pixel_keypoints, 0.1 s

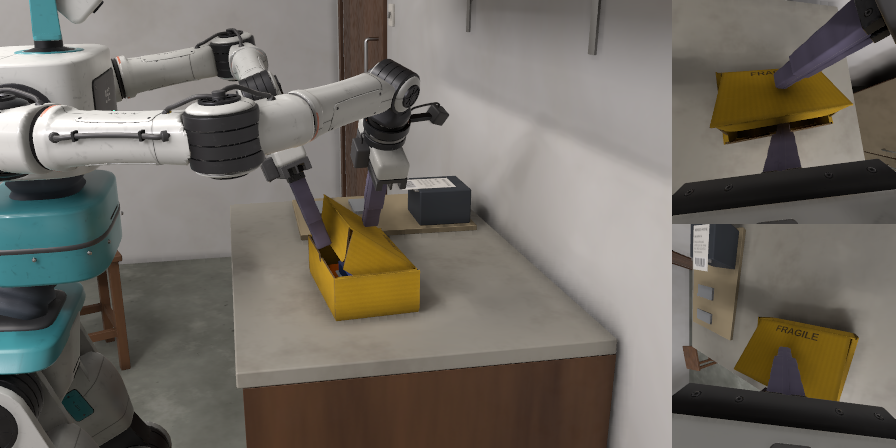R 57 -11 1231, -9 71 70, 21 70 -68, 0. L -23 26 1232, 38 91 13, 17 6 -98, 0. Base. Camera 1337, -2 -95 -31

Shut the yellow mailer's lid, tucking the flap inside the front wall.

R543415503533491503536503503 L456427501486528499483525503 B500500500
